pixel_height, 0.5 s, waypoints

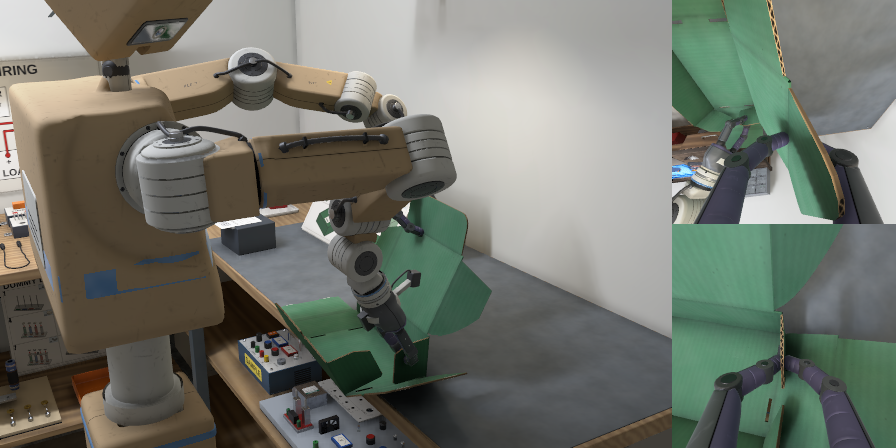R 105 603 1136, 36 89 28, 50 7 -87, 0, tips 0 -7 144, 0 5 145. L 148 440 1329, 25 85 -47, 92 -6 38, 0, tips 0 13 146, 0 -1 144. Base. Camera 659, -1 30 95, 100 2 0

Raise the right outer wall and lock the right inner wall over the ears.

R405360049500502501500t500524485i500463474 L429234206493500493500t500473484i500531477 B500499500
